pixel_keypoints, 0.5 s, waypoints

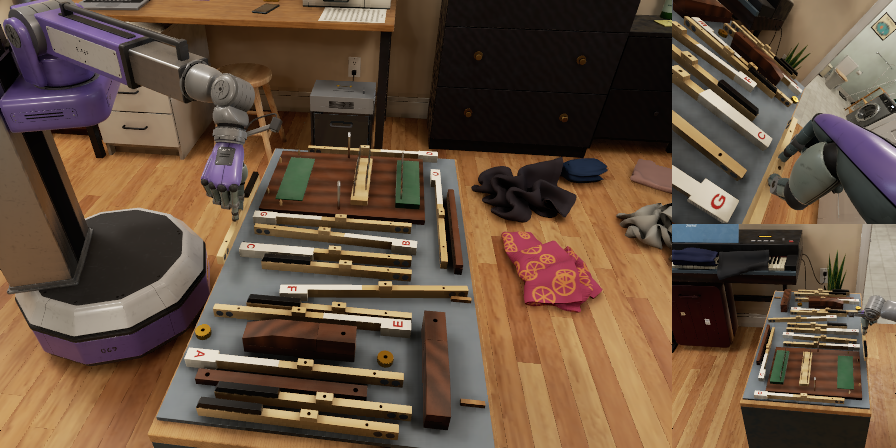R -201 -27 997, 0 79 61, -12 61 -79, 2, tips 15 31 122, 15 64 122, 7 31 72, -8 29 66, -17 30 58. Base. Camera 663, 0 -79 -61

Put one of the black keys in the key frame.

R404351459412430461411437466t502520493i503481495m500501498r500501497l500500500 B500500500
